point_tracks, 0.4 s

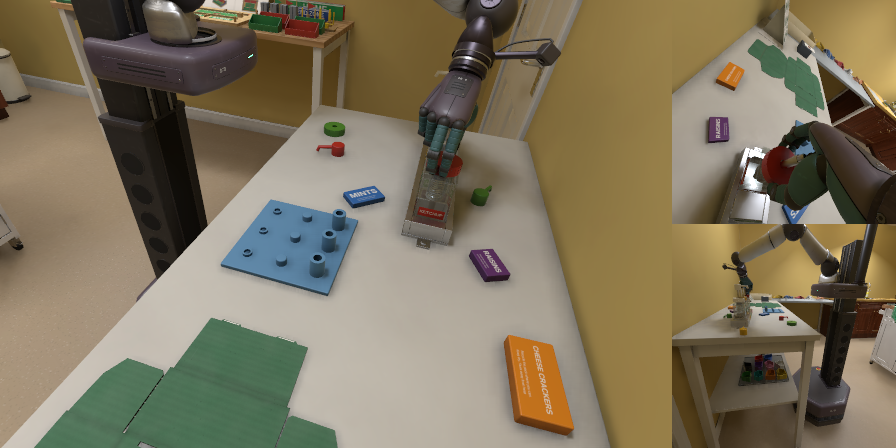R 184 -106 613, -6 78 63, -52 51 -68, 49, tips 16 15 124, 24 79 125, 6 79 125, -10 43 56, -22 42 51. Base. Camera 1289, 7 -77 -63
0: (464.0, 88.6, 0.538)
1: (450.0, 152.5, 0.637)
2: (437.3, 168.6, 0.590)
3: (0.016, 0.015, 0.124)
4: (0.024, 0.079, 0.125)
5: (0.006, 0.079, 0.125)
6: (-0.010, 0.043, 0.056)
7: (-0.022, 0.042, 0.051)
base: (0.000, 0.000, 0.000)

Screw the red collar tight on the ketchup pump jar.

0: (463.2, 91.1, 0.541)
1: (454.8, 159.3, 0.627)
2: (429.8, 164.5, 0.606)
3: (0.018, 0.044, 0.117)
4: (0.022, 0.063, 0.122)
5: (0.006, 0.063, 0.121)
base: (0.000, 0.000, 0.001)
